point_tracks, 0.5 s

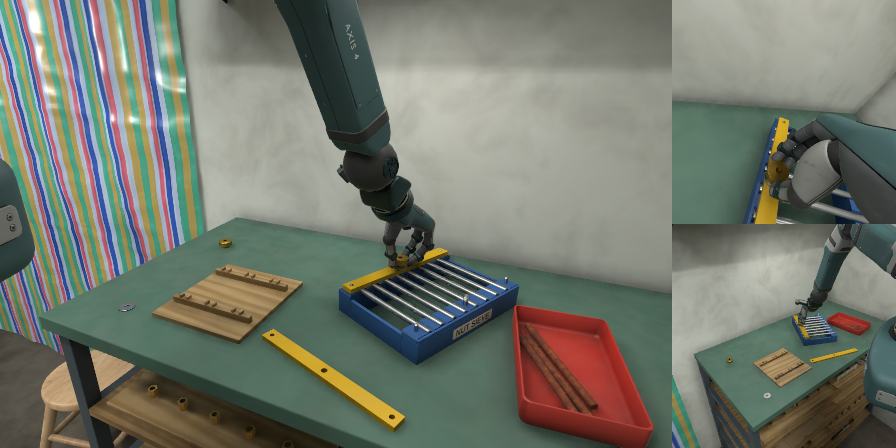R 118 60 746, -14 80 58, 92 -12 38, 20, tips 8 28 123, 24 63 125, 6 64 125. Base. Camera 393, 0 -93 -36
0: (416.7, 201.0, 0.676)
1: (390.4, 257.9, 0.738)
2: (409.4, 254.6, 0.753)
3: (0.008, 0.028, 0.123)
4: (0.024, 0.063, 0.125)
5: (0.006, 0.064, 0.125)
base: (0.000, 0.000, 0.000)

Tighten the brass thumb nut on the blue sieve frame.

0: (407.1, 181.7, 0.653)
1: (375.4, 247.0, 0.696)
2: (403.7, 242.8, 0.725)
3: (0.013, 0.021, 0.124)
4: (0.024, 0.073, 0.125)
5: (0.006, 0.073, 0.125)
